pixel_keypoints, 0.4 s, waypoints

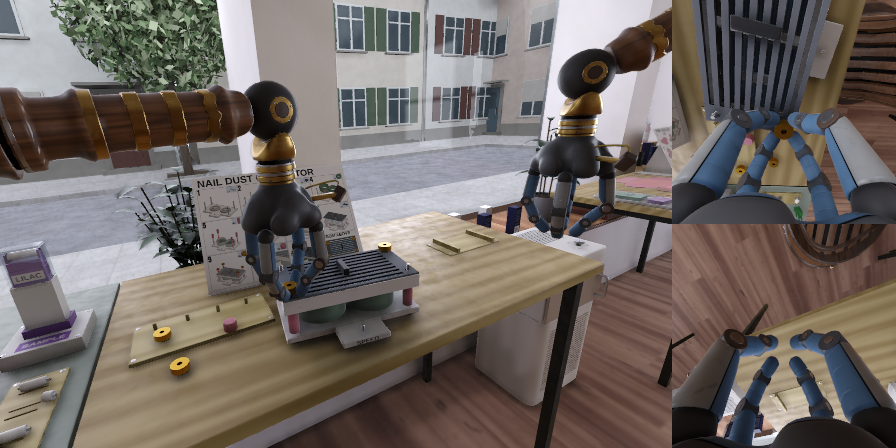R 457 5 650, 6 95 31, -76 -16 62, 30, tips 0 -25 178, 25 0 179, 0 25 178, -25 0 179. L -81 105 549, 5 95 31, 96 3 -27, 24, tips 0 22 179, 22 0 179, 0 -22 179, -22 0 179. Base. Camera 378, -6 -95 -31

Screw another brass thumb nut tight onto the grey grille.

R731414500738505497705499503t500500500i500500500m500500500r500500500 L445490500457592494447585506t500487494i483500491m500517491r516501491 B500500500
